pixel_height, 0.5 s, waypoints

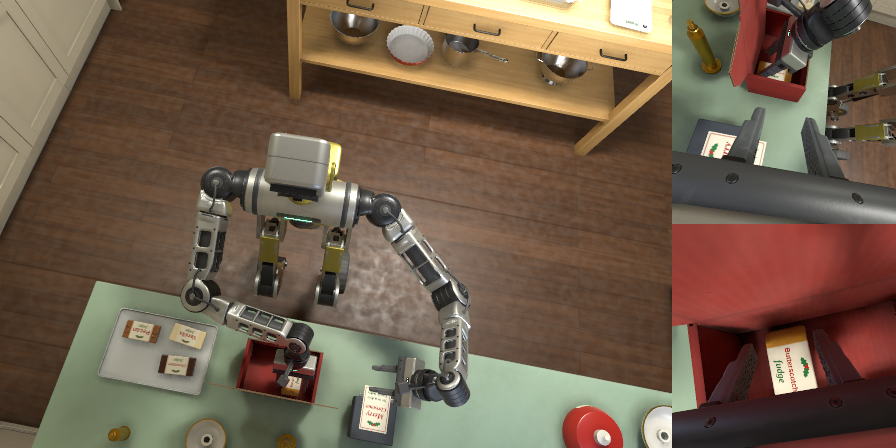R -21 1374 45, -10 85 -52, -98 0 18, 61. L 192 1185 54, -69 71 12, 18 0 98, 40. Base. Camera 1428, 7 93 36, 100 -8 0

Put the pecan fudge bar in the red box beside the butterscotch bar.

R271374131500518500505 L375378243 B500500500
